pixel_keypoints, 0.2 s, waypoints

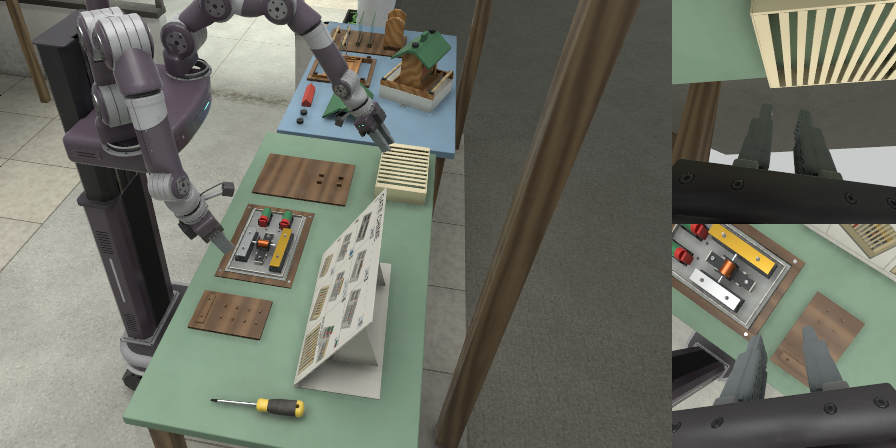R -263 40 1249, 30 53 79, 57 57 -59, 38. L 152 -239 1621, 56 69 46, 38 -70 60, 25. Base. Camera 1074, 5 -75 -66

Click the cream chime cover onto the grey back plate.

R360482500381513500392535500 L533328507553369512554379506 B500500500
